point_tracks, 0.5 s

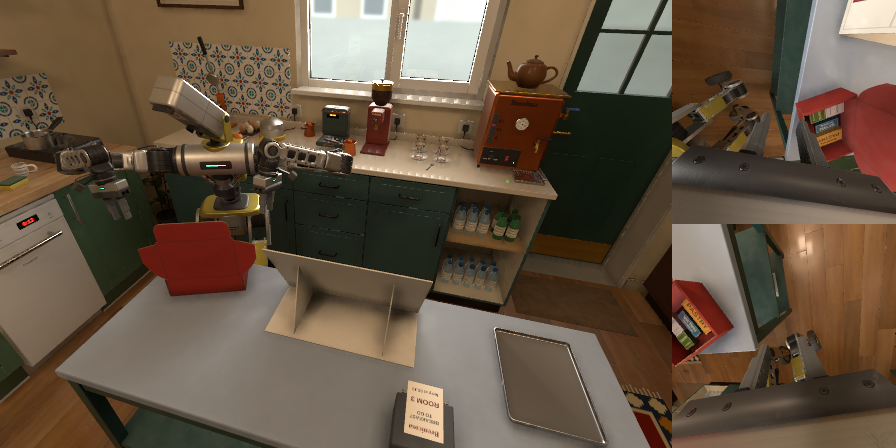R -728 -28 1114, 14 90 41, -97 4 26, 38. L -245 -55 1147, -14 92 37, -35 30 -89, 36. Base. Camera 800, 3 -84 -54
0: (105.8, 181.0, 1.064)
1: (127.9, 214.3, 1.106)
2: (114.3, 215.0, 1.121)
10: (267.3, 173.9, 1.103)
11: (260.8, 209.5, 1.122)
12: (269.3, 205.3, 1.172)
base: (0.000, 0.000, 0.000)

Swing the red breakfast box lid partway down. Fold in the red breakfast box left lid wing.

0: (107.2, 184.8, 1.072)
1: (129.1, 217.7, 1.114)
2: (115.6, 218.3, 1.129)
10: (267.6, 177.5, 1.110)
11: (261.1, 212.7, 1.129)
12: (269.6, 208.4, 1.179)
